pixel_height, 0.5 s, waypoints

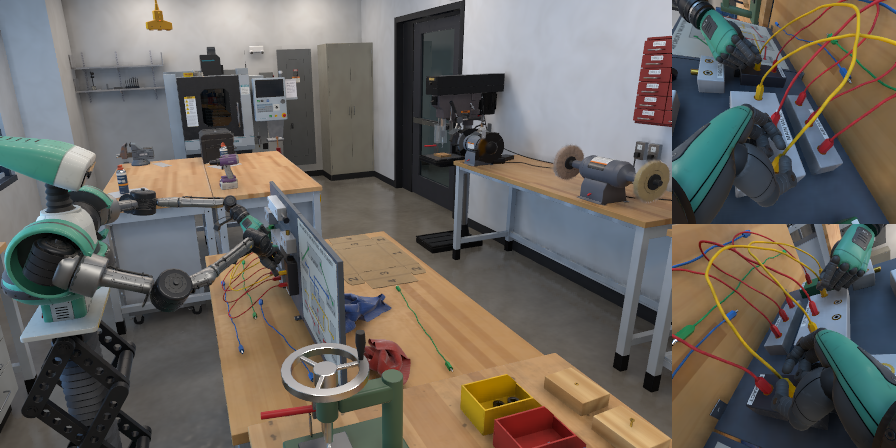R -233 689 1566, 43 89 13, -30 0 95, 1, tips 18 35 107, 19 58 107, 6 43 72, -10 41 62, -21 40 56. L -309 676 1815, 56 80 22, -35 -1 94, 2, tips 18 -34 106, 18 -59 108, 7 -44 71, -10 -41 62, -22 -39 56. Base. Camera 854, -1 31 95, 100 4 0

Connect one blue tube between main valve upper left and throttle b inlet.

R273275181500518498505t500496501i499505501m500500502r500500503l500500502 L259241208500501500506t500504501i500496500m500500503r500500503l500500503 B500500500
